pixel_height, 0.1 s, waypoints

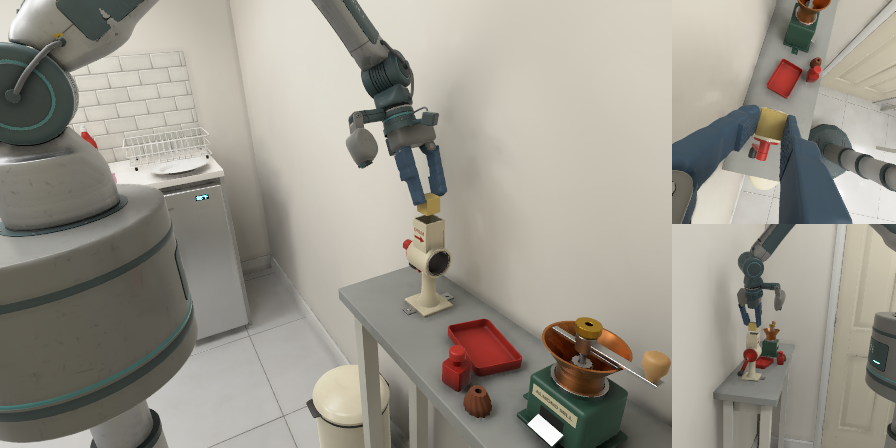R 141 273 746, 19 89 -42, -91 0 -42, 31. Camera 520, -3 39 92, 100 8 0

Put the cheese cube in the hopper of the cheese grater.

R420201239500500500469
